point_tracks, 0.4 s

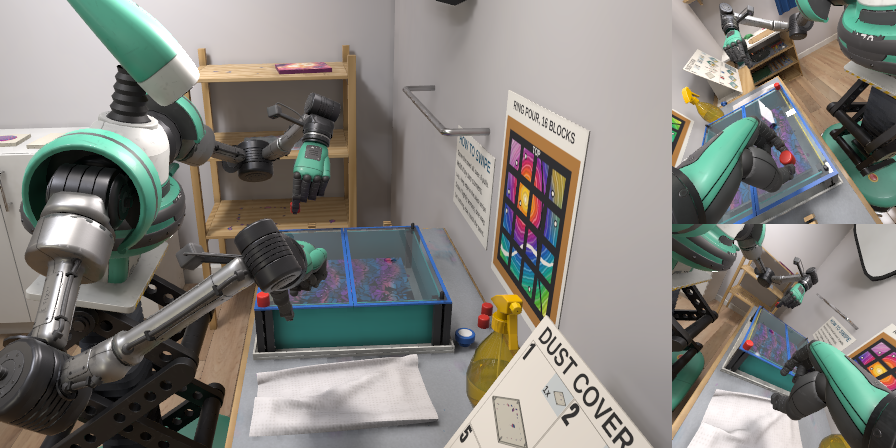R -66 112 819, 6 75 66, 12 -66 74, 17, tips 14 25 124, 15 69 125, 6 43 74, -10 40 66, -21 39 60. L -86 -40 1207, -22 89 40, -1 -41 91, 6, tips 15 -33 124, 15 -62 125, 6 -45 62, -10 -42 56, -22 -42 51. Base. Camera 613, -2 -92 -39
0: (280.1, 239.3, 0.741)
1: (287.8, 309.2, 0.805)
2: (292.3, 290.1, 0.833)
3: (0.014, 0.025, 0.124)
4: (0.015, 0.069, 0.125)
5: (0.006, 0.043, 0.074)
6: (-0.010, 0.040, 0.066)
7: (-0.021, 0.039, 0.060)
10: (306.2, 151.9, 1.159)
11: (295.4, 202.0, 1.219)
12: (294.7, 206.6, 1.195)
13: (0.015, -0.033, 0.124)
14: (0.015, -0.062, 0.125)
15: (0.006, -0.045, 0.062)
16: (-0.010, -0.042, 0.056)
17: (-0.022, -0.042, 0.051)
base: (0.000, 0.000, 0.000)

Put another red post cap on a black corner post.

0: (280.3, 239.4, 0.741)
1: (287.9, 309.2, 0.806)
2: (292.4, 290.3, 0.833)
3: (0.015, 0.025, 0.124)
4: (0.015, 0.070, 0.125)
10: (284.1, 164.7, 1.182)
11: (275.5, 212.7, 1.244)
12: (272.6, 216.2, 1.226)
13: (0.016, -0.048, 0.118)
14: (0.018, -0.047, 0.120)
17: (-0.021, -0.042, 0.051)
